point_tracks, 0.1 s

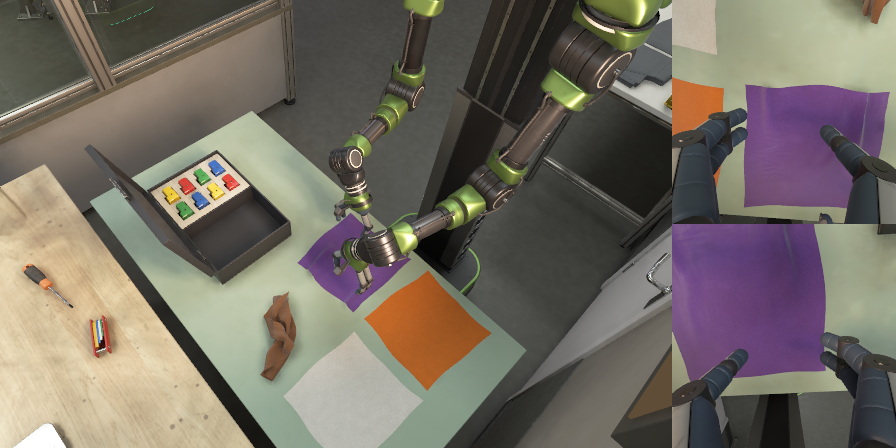R 50 2 1387, -12 62 78, -70 -61 37, 80, tips 0 -49 146, 12 47 147, -12 48 147. L 38 154 1286, -12 62 78, -70 -61 38, 80, tips 0 49 146, 12 -48 147, -12 -48 147. Base. Camera 2084, 3 -55 -83
0: (357.3, 198.4, 1.294)
1: (362.6, 233.6, 1.369)
2: (339.9, 214.2, 1.406)
3: (0.000, -0.049, 0.146)
4: (0.012, 0.047, 0.147)
5: (-0.012, 0.048, 0.147)
10: (354.5, 252.7, 1.193)
11: (336.1, 265.1, 1.305)
12: (360.6, 287.8, 1.267)
13: (0.000, 0.049, 0.146)
14: (0.012, -0.048, 0.147)
15: (-0.012, -0.048, 0.147)
base: (0.000, 0.000, 0.000)

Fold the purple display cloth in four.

0: (362.3, 201.4, 1.299)
1: (368.7, 235.2, 1.377)
2: (345.7, 215.9, 1.413)
4: (0.012, 0.048, 0.147)
10: (348.9, 253.3, 1.201)
11: (332.3, 264.4, 1.316)
12: (356.8, 286.7, 1.279)
14: (0.012, -0.049, 0.147)
